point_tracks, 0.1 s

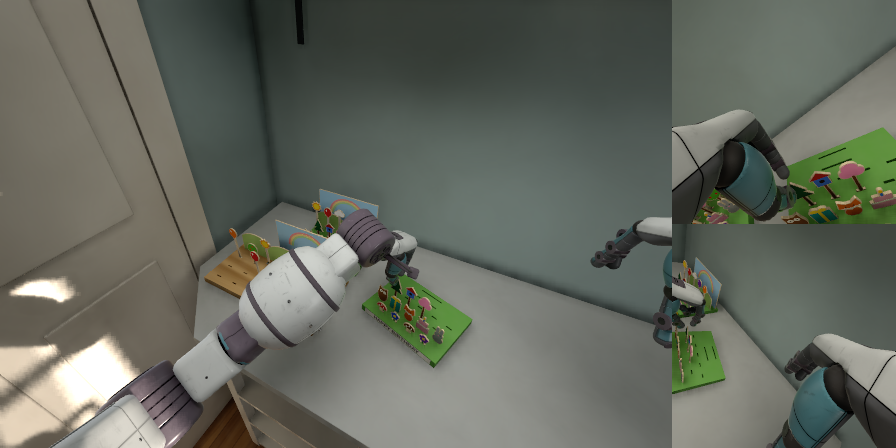R 444 102 462, 0 79 61, 13 -60 79, 119, tips 21 -14 152, 30 130 154, 6 130 155. L 153 127 774, 7 73 68, -58 58 -57, 3, tips 21 -41 153, 24 -75 155, 9 -54 92. Base. Head 7 37. Camera 685, 0 -79 -61
0: (687.2, 228.4, 0.389)
1: (664.9, 332.1, 0.407)
2: (605.5, 259.0, 0.517)
3: (0.021, -0.014, 0.152)
4: (0.030, 0.130, 0.154)
5: (0.006, 0.130, 0.155)
10: (399.9, 240.6, 0.692)
11: (394.0, 276.7, 0.768)
12: (398.3, 270.5, 0.781)
13: (0.021, -0.041, 0.153)
14: (0.024, -0.075, 0.155)
15: (0.009, -0.054, 0.092)
base: (0.000, 0.000, 0.000)
head: (0.127, 0.652)

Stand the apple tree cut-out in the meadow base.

0: (687.2, 228.5, 0.389)
1: (665.0, 332.2, 0.407)
2: (605.6, 259.1, 0.517)
10: (395.9, 223.8, 0.672)
11: (390.4, 263.3, 0.746)
12: (394.7, 257.1, 0.759)
14: (0.024, -0.076, 0.155)
15: (0.009, -0.054, 0.093)
